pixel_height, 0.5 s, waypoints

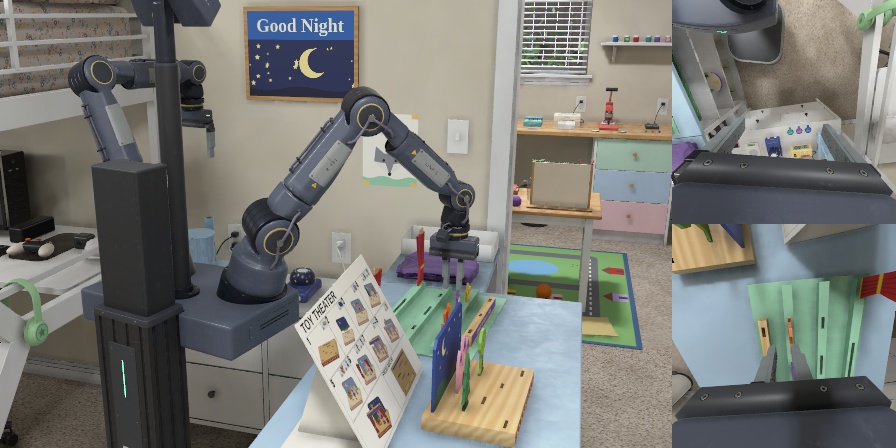R 281 635 1718, -1 100 0, -92 0 39, 20. L -408 379 2127, 0 100 0, -86 0 52, 110. Base. Camera 789, 0 27 96, 100 0 0

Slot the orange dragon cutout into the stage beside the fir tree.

R448293118500500500500 L194150411500500500500 B500500500
